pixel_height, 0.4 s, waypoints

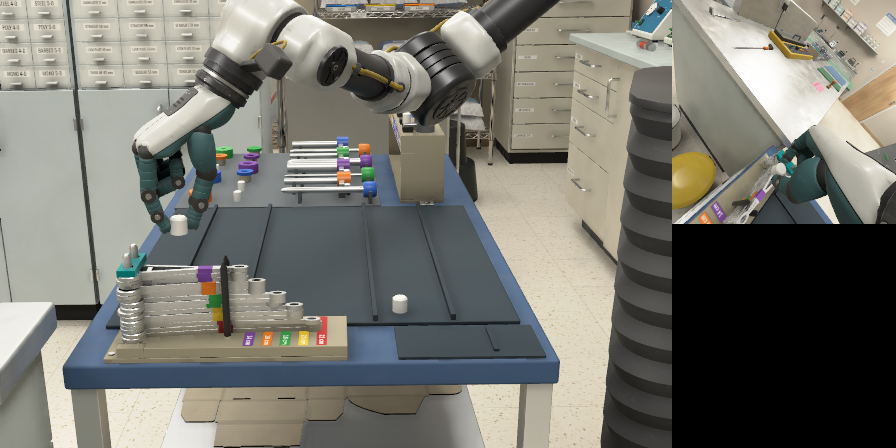R -169 269 863, 0 100 0, -94 0 -35, 3, tips 15 35 124, 16 61 125, 7 45 63, -10 42 56, -22 41 51. Base. Camera 426, 0 31 95, 100 1 0

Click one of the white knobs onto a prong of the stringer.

R169219155500500500497t502517494i503483494m500500500r500500500l500500500 B500500500
